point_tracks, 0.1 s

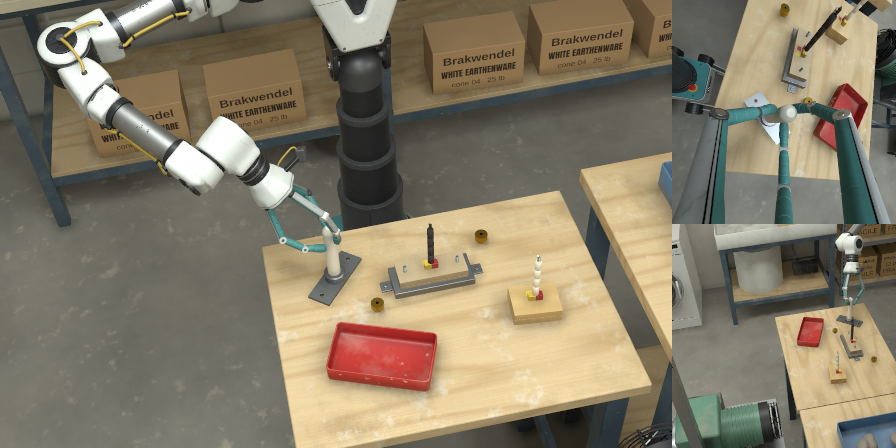R -14 30 1886, 62 59 51, -7 70 -71, 23, tips 0 -19 199, 16 8 200, -16 9 199. Camera 1519, -8 -68 -73
0: (287.1, 200.8, 1.824)
1: (328.8, 230.6, 1.901)
2: (327.0, 246.8, 1.870)
3: (0.000, -0.019, 0.199)
4: (0.016, 0.008, 0.200)
5: (-0.016, 0.009, 0.199)

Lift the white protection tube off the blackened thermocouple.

0: (287.0, 200.7, 1.824)
1: (328.8, 229.7, 1.903)
2: (326.9, 247.5, 1.868)
3: (0.000, -0.022, 0.199)
4: (0.018, 0.009, 0.199)
5: (-0.018, 0.009, 0.198)
